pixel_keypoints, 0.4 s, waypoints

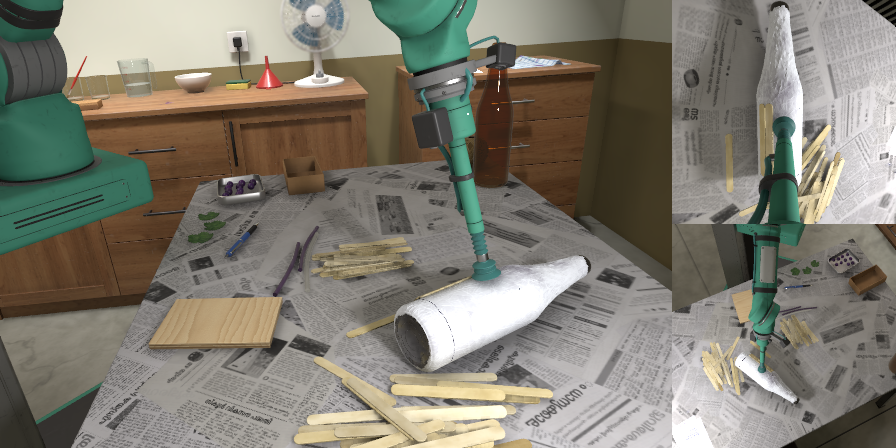R 172 58 565, 28 93 24, 60 3 -80, 0. Camera 1122, -6 -91 -41

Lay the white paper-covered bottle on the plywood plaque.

R626437505640583505655587505
